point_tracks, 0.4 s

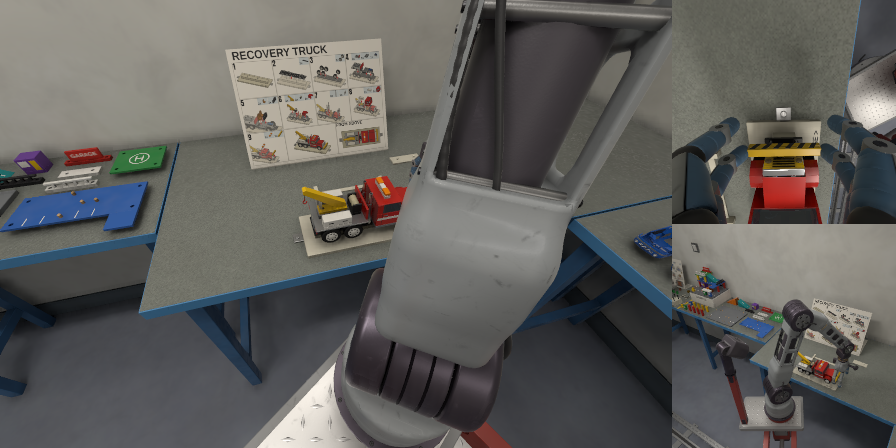R 216 -68 617, 0 68 73, 26 71 -66, 98, tips 18 -57 147, 18 57 147, -18 49 147, -18 -50 147. Base. Camera 1271, 0 -68 -73
0: (446.3, 145.9, 0.529)
1: (418.5, 177.5, 0.656)
2: (444.0, 210.7, 0.578)
3: (0.018, -0.057, 0.147)
4: (0.018, 0.057, 0.147)
5: (-0.018, 0.049, 0.147)
6: (-0.018, -0.050, 0.147)
base: (0.000, 0.000, 0.000)

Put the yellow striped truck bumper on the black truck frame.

0: (444.3, 149.6, 0.535)
1: (416.7, 180.2, 0.662)
2: (441.6, 213.3, 0.585)
5: (-0.018, 0.038, 0.147)
6: (-0.018, -0.038, 0.147)
